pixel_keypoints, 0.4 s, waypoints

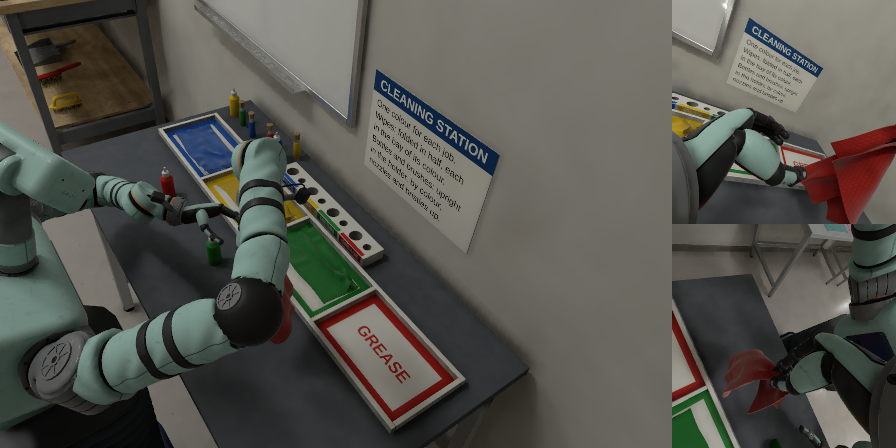R -138 55 1025, 18 43 89, -54 80 -28, 2, tips 12 32 105, 18 44 106, 3 49 105. L -229 21 1170, 68 68 -28, -70 46 -55, 44, tips 13 -11 104, 18 -67 105, 3 -68 105. Base. Camera 1066, 7 -73 -68

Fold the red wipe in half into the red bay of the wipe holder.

R406503500429537499425548501t501502499i500497499 L366463491387527487408510482t500495500i500505500m500505500 B500499500
